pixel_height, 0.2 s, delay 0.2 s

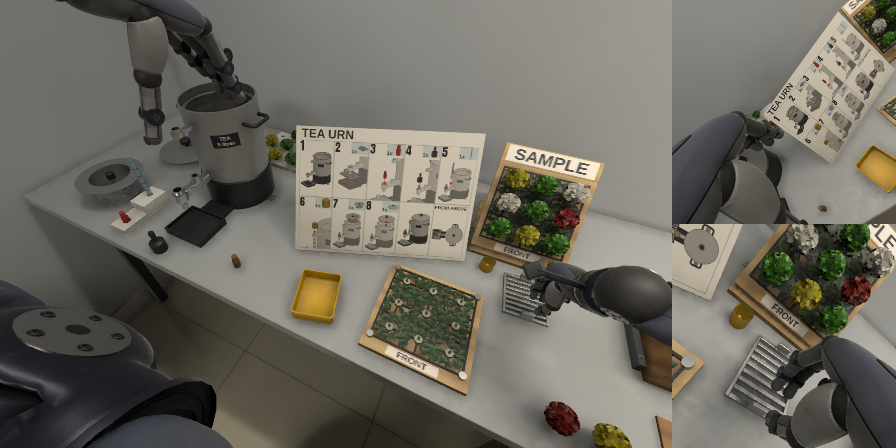R 400 532 305, 0 100 -1, 39 1 92, 19, tips 15 30 124, 24 64 125, 6 64 125, -10 40 66, -21 39 59. L -155 152 328, 0 100 0, -50 0 -87, 96, tips 15 12 123, 21 -106 124, 4 -106 125, -13 -107 122, -28 -104 102. Base. Camera 600, 0 71 70, 100 0 0

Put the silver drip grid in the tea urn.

R538302064501500500501t500500500i500500500m500500500r500500500l500500500 L196109447
